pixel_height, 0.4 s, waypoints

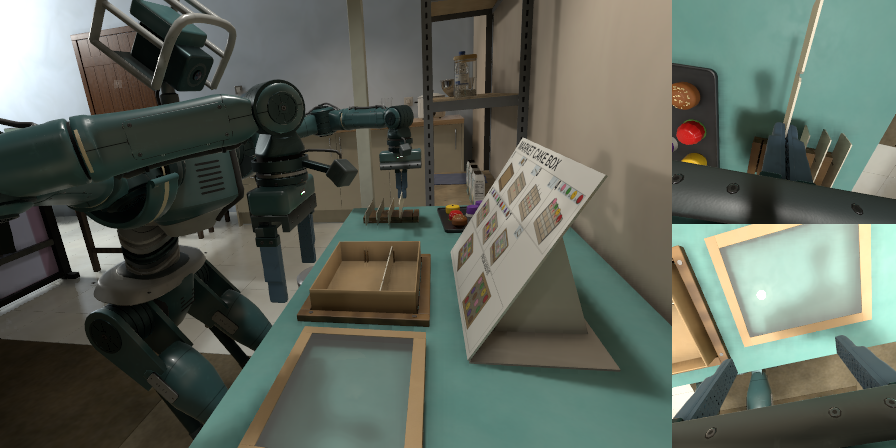R -74 210 488, 0 100 0, -23 0 -97, 110. L 163 263 1098, 0 100 0, -98 0 22, 1. Base. Camera 373, -3 29 96, 100 9 0

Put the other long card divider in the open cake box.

R294271163 L386207110499500501499 B500500500
